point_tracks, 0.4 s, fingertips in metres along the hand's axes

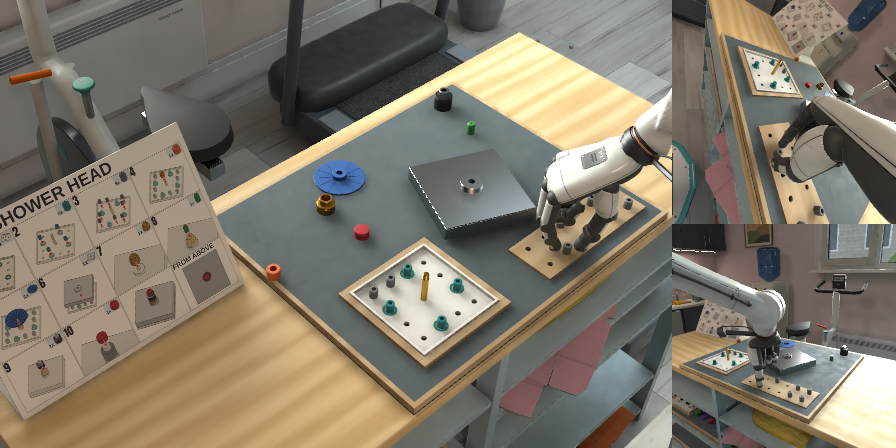R 385 28 1560, 1 72 69, -100 -3 4, 7, tips 21 46 177, 22 87 179, 9 62 106, -14 57 94, -30 55 85. Base. Camera 2008, 0 -72 -69
0: (580.2, 185.9, 1.476)
1: (576.1, 240.4, 1.559)
2: (559.5, 239.9, 1.560)
3 thumb: (0.021, 0.046, 0.177)
4 index: (0.022, 0.087, 0.179)
5 middle: (0.009, 0.062, 0.106)
6 ring: (-0.014, 0.057, 0.094)
7 little: (-0.030, 0.055, 0.085)
base: (0.000, 0.000, 0.000)

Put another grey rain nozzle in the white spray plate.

0: (580.6, 186.5, 1.476)
1: (574.2, 240.8, 1.559)
2: (562.0, 240.5, 1.560)
3 thumb: (0.021, 0.051, 0.177)
4 index: (0.022, 0.080, 0.179)
6 ring: (-0.014, 0.057, 0.093)
7 little: (-0.030, 0.055, 0.084)
